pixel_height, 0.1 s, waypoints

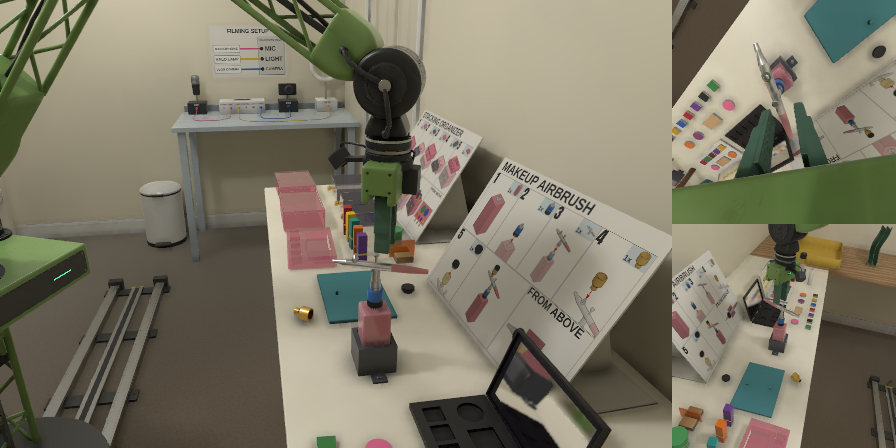R 72 313 684, 0 100 0, 31 0 95, 26. Base. Camera 515, 0 37 93, 100 0 0

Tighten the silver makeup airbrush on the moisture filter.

R375247204500500500500 B500500500
